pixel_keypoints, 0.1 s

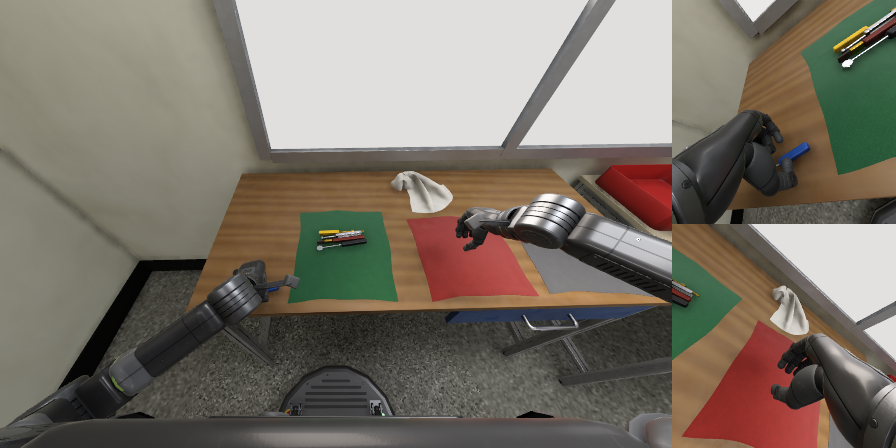R 338 43 588, 0 65 76, 2 -76 65, 26, tips 15 27 125, 21 67 125, 4 67 125, -13 67 122, -27 70 109. L -197 174 621, -1 62 78, 27 75 -60, 14, tips 17 -26 106, 17 -68 108, 6 -43 74, -10 -40 66, -22 -40 59. Base. Head 0 49. Camera 1445, 0 -66 -75

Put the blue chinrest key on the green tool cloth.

R650475500t500500500m500500500r500500500l500500500 L418567522430604519429588518t500499500i500500500m500500500r500500500l500500500 B500500500
